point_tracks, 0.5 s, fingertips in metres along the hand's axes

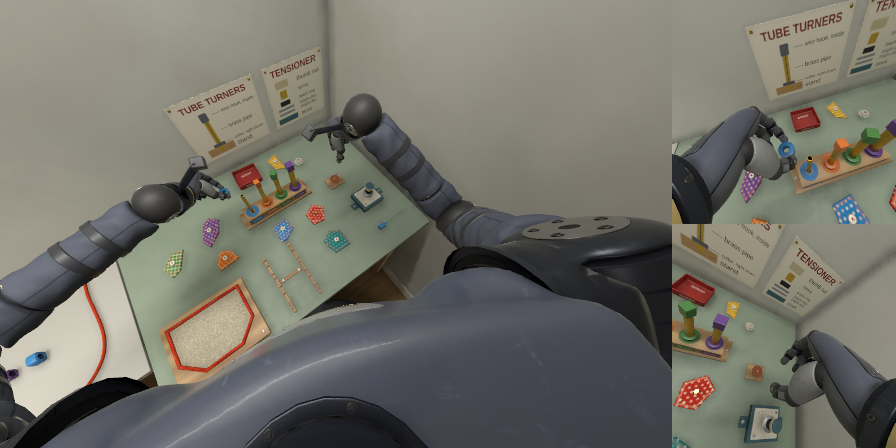R 1 -203 637, 0 43 90, -33 -85 41, 20, tips 15 23 124, 15 71 126, 6 43 74, -10 40 66, -22 39 59. L -320 -92 632, 35 15 92, 63 69 -35, 12, tips 16 -28 124, 15 -66 125, 7 -44 63, -10 -43 57, -22 -41 52. Base. Camera 1499, 0 -43 -90
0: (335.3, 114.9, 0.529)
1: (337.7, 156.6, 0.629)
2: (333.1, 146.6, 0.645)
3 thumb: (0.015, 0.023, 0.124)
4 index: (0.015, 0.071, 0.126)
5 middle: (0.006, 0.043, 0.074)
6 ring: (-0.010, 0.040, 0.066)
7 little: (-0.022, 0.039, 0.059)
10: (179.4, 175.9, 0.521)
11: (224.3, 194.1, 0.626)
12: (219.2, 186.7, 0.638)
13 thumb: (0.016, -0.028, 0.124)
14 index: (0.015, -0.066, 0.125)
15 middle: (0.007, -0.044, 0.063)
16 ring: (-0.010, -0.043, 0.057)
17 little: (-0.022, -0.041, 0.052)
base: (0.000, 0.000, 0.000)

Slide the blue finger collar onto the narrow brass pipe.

0: (335.3, 114.7, 0.528)
1: (337.7, 156.5, 0.628)
2: (333.0, 146.5, 0.645)
3 thumb: (0.016, 0.022, 0.124)
5 middle: (0.006, 0.044, 0.074)
7 little: (-0.021, 0.039, 0.059)
10: (199.9, 175.7, 0.534)
11: (239.8, 192.0, 0.641)
12: (236.5, 187.6, 0.649)
13 thumb: (0.016, -0.032, 0.123)
14 index: (0.016, -0.062, 0.124)
15 middle: (0.007, -0.044, 0.067)
16 ring: (-0.010, -0.042, 0.060)
17 little: (-0.021, -0.040, 0.054)
base: (0.000, 0.000, -0.001)
